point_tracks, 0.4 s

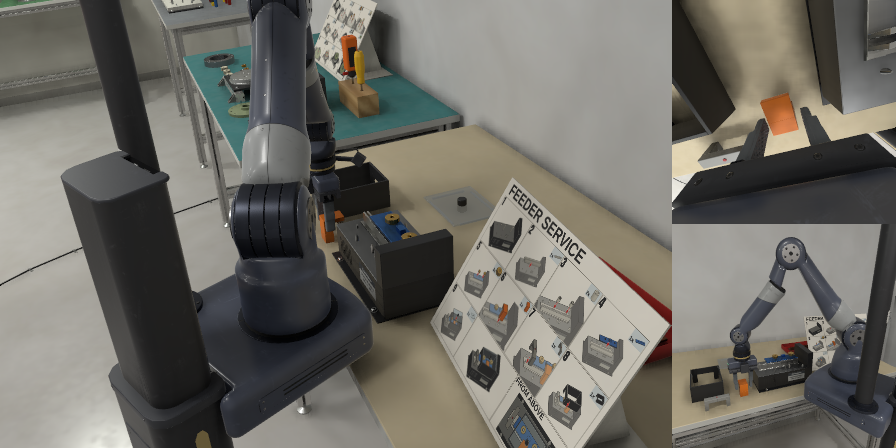R -21 -9 1544, 10 87 48, 31 43 -85, 48. Base. Camera 1629, -10 -87 -48
0: (319.5, 169.3, 1.487)
1: (320.7, 212.5, 1.573)
2: (330.1, 225.7, 1.515)
base: (0.000, 0.000, 0.000)

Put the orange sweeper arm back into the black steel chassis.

0: (319.6, 171.6, 1.489)
1: (323.4, 218.1, 1.560)
2: (327.4, 224.0, 1.534)
